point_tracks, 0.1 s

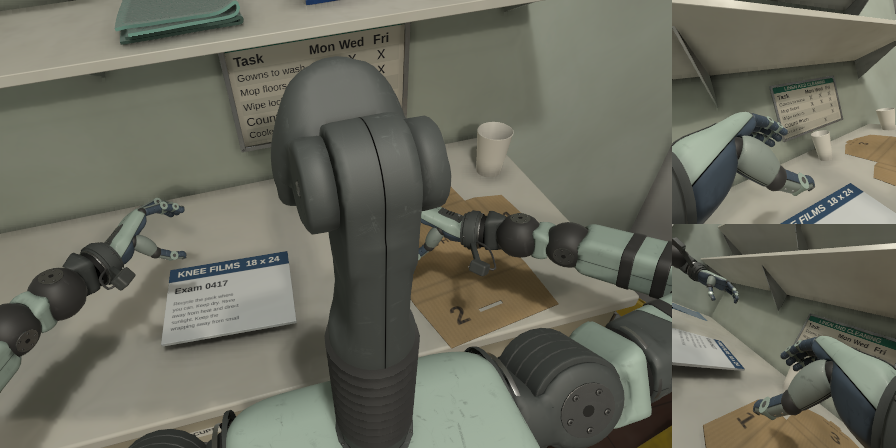R 111 27 848, -69 48 54, -57 -82 2, 64, tips 13 1 104, 18 78 105, 3 78 105, -10 78 102. L -260 13 786, 68 8 72, 16 95 -26, 64, tips 13 -1 104, 18 -78 105, 3 -78 105, -10 -78 102. Base. Camera 737, -7 -74 -67
0: (453.2, 204.1, 0.782)
1: (411.2, 257.8, 0.847)
2: (384.2, 218.7, 0.848)
3: (0.013, 0.001, 0.104)
4: (0.018, 0.078, 0.105)
5: (0.003, 0.078, 0.105)
6: (-0.010, 0.078, 0.102)
10: (101.4, 225.1, 0.700)
11: (178.9, 255.8, 0.776)
12: (175.2, 206.9, 0.797)
13: (0.013, -0.001, 0.104)
14: (0.018, -0.078, 0.105)
15: (0.003, -0.078, 0.105)
16: (-0.010, -0.078, 0.102)
base: (0.000, 0.000, 0.000)

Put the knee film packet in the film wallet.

0: (435.5, 202.9, 0.785)
1: (396.8, 257.2, 0.850)
2: (367.3, 220.5, 0.845)
10: (95.1, 226.5, 0.707)
11: (170.0, 261.2, 0.782)
12: (173.1, 210.8, 0.799)
